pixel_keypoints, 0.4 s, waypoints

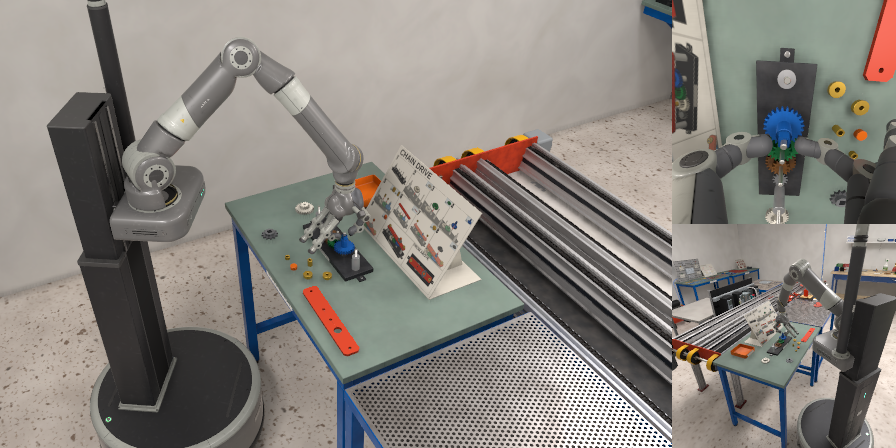R 26 36 2047, 0 80 60, -89 28 -37, 26, tips 0 -26 158, 30 125 157, 0 23 160, -30 125 157. Base. Camera 1352, 0 -80 -60

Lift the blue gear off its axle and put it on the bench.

R508473503513518502502522504t500500500i500500500m500500500r500500500 B500500500
